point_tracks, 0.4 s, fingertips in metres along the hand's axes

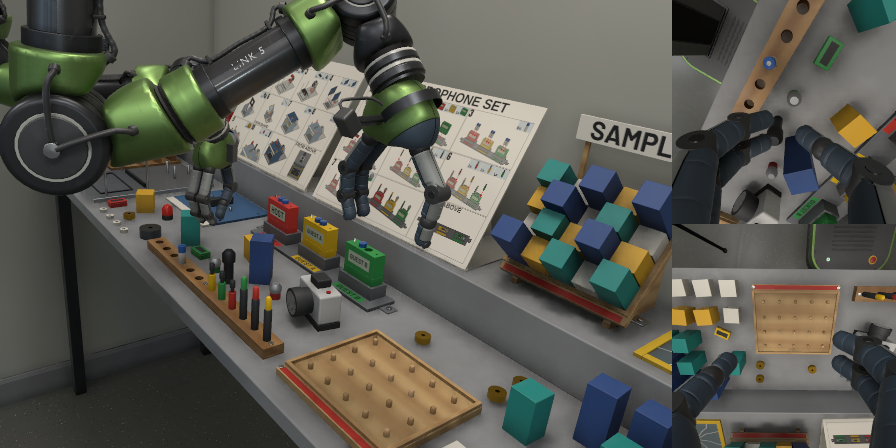R 59 -6 666, -8 93 36, -68 -31 66, 83, tips 0 -50 145, 12 50 147, -12 50 147. L -219 -19 1062, -9 94 32, 44 -25 86, 19, tips 0 19 145, 12 -18 146, -12 -17 146. Base. Camera 501, 8 -93 -36
0: (400.5, 111.1, 0.623)
1: (423.4, 232.5, 0.632)
2: (355.5, 204.3, 0.700)
3 thumb: (0.000, -0.050, 0.145)
4 index: (0.012, 0.050, 0.147)
5 middle: (-0.012, 0.050, 0.147)
10: (214.5, 146.4, 1.023)
11: (219.4, 209.8, 1.079)
12: (205.9, 215.0, 1.045)
13 thumb: (0.000, 0.019, 0.145)
14 index: (0.012, -0.018, 0.146)
15 middle: (-0.012, -0.017, 0.146)
base: (0.000, 0.000, 0.000)

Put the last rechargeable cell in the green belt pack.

0: (399.8, 110.7, 0.623)
1: (423.0, 232.2, 0.632)
2: (354.9, 204.0, 0.700)
10: (182.4, 165.1, 1.040)
11: (188.7, 226.6, 1.096)
12: (174.2, 232.2, 1.061)
15 middle: (-0.012, -0.018, 0.146)
